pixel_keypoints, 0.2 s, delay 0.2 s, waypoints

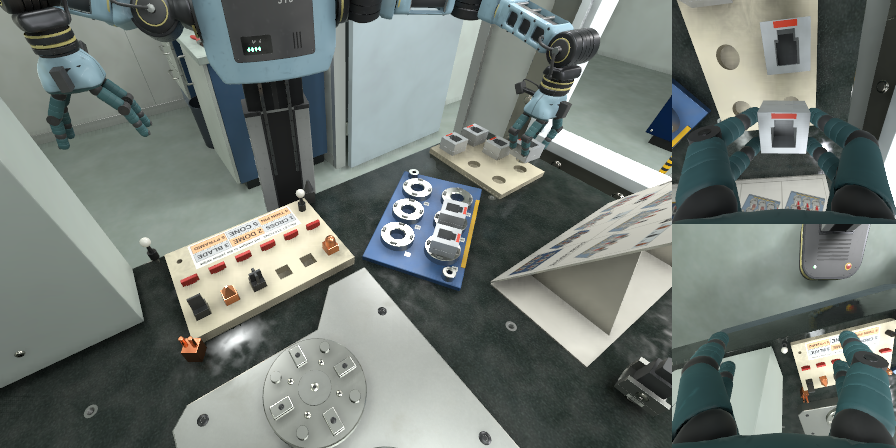R -417 -169 594, 2 70 71, 96 -22 19, 112, tips 19 -66 131, 19 66 131, -19 66 131, -19 -66 131. L 480 -199 817, 2 70 71, 90 -33 29, 45, tips 19 30 130, 19 -31 131, -19 -31 131, -19 30 131. Base. Camera 548, -2 -70 -71

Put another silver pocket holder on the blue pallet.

R229256500230369500309351500 L691319452683394437660388478t500481495i500531489m500531489r500470489 B500500500
